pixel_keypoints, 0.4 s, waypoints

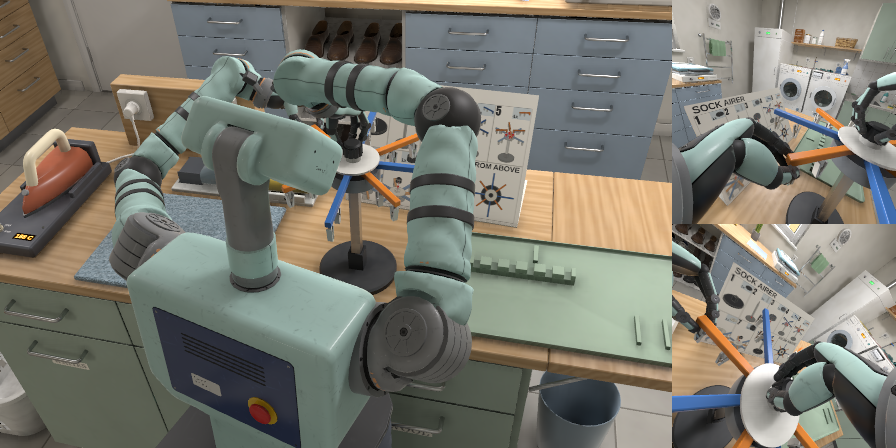R 20 -152 1235, 5 76 64, 81 -41 42, 17, tips 16 28 103, 19 51 104, 6 63 105. L -46 -194 1350, 47 87 -17, -84 38 -38, 8, tips 12 -28 104, 18 -49 105, 3 -48 105. Base. Camera 1879, -7 -77 -64

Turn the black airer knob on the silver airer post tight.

R507294499502388493517371504t498490501i500508500m500505500 L451287499473361500482356498t502497499i500502499m500499500 B500500500
